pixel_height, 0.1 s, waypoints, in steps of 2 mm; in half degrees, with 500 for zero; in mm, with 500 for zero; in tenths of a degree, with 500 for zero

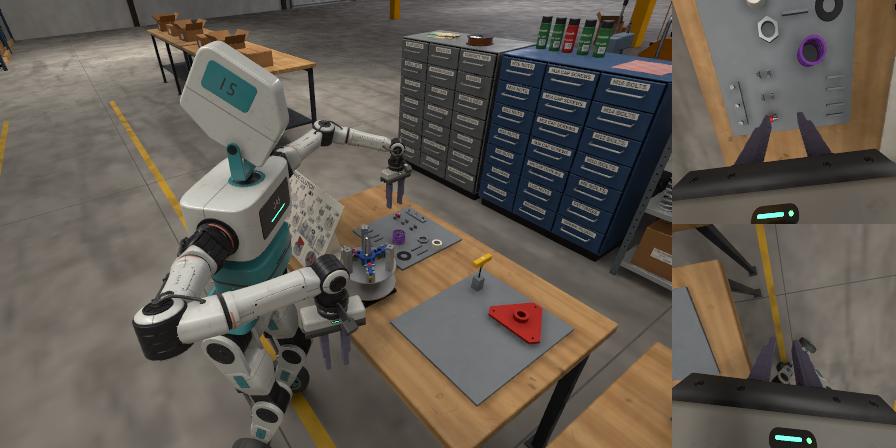R -35 761 577, 0 100 0, -96 0 -27, 30. L 212 895 1478, -1 100 -1, -82 -2 -57, 49. Base. Camera 1789, -3 56 83, 100 5 0

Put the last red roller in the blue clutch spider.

R335359514500500498500 L396203434502505499500 B500500500
